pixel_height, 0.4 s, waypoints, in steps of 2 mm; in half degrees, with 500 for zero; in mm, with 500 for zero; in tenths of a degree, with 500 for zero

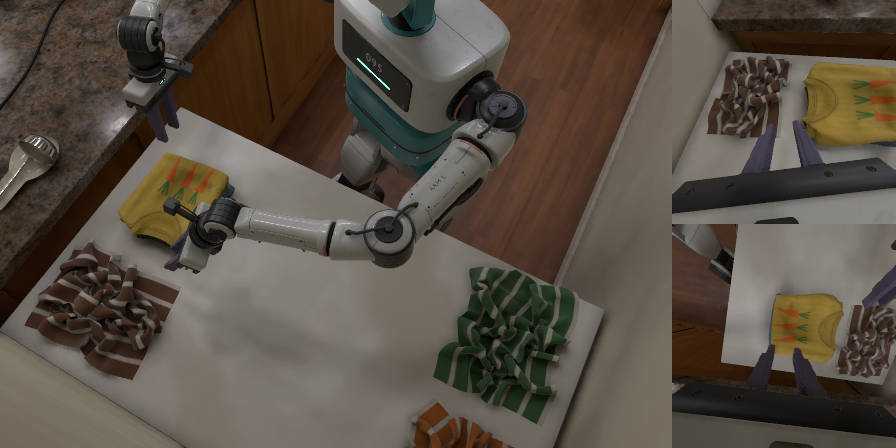R -376 1113 775, -3 99 -13, -41 -13 -90, 34. L -350 1200 507, -56 83 6, 18 5 98, 34. Base. Camera 2121, 0 90 44, 100 0 0

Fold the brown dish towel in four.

R168134506503502499500 L169281435507498503500 B500500500
